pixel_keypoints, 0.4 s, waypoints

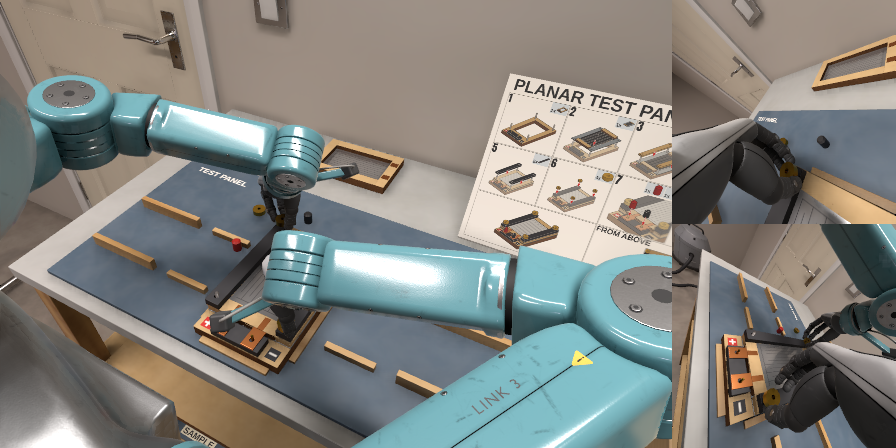R -70 126 653, 1 75 67, -23 -65 73, 30, tips 14 24 124, 24 69 125, 6 69 125. L -93 -9 830, 0 74 67, 51 58 -64, 17, tips 17 -30 124, 24 -61 125, 6 -63 125. Base. Camera 614, 0 -74 -67

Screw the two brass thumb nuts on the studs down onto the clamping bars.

R442542501464648509435617493t500500500i500500500m501501500 L440407499444497503447485495t500488497i499506499m500506498
